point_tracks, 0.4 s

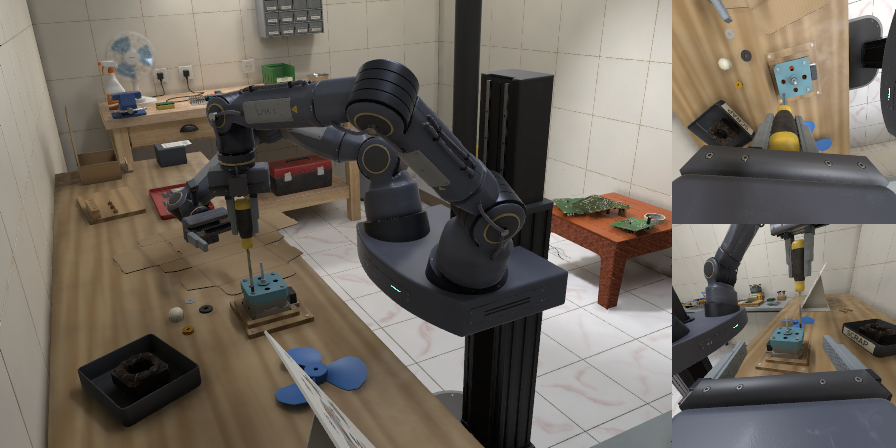R -246 32 1293, 63 33 -70, -78 27 -56, 110. L -176 5 1102, 5 92 38, 99 -8 7, 29. Base. Camera 640, -5 -92 -38
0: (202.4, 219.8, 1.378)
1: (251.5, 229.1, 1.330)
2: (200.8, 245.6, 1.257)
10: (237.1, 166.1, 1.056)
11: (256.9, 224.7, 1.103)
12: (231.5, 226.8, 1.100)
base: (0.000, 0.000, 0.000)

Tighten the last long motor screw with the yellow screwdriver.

0: (202.4, 219.7, 1.378)
1: (251.5, 229.0, 1.330)
2: (200.8, 245.5, 1.257)
10: (236.2, 167.0, 1.058)
11: (246.5, 227.8, 1.096)
12: (241.2, 225.1, 1.110)
